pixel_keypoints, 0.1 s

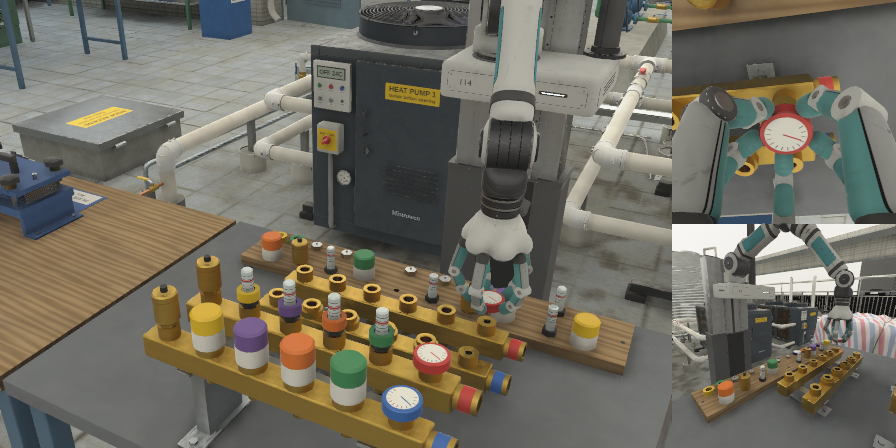R 241 114 1045, 0 89 45, 2 45 -89, 41, tips 0 -27 147, 28 -9 147, 18 25 146, -17 23 147, -26 -8 146. Base. Camera 712, 0 -89 -45

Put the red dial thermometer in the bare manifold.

R660506500648596494654620506t500508496i491503496m494492496r506490495l507503497 B500500500
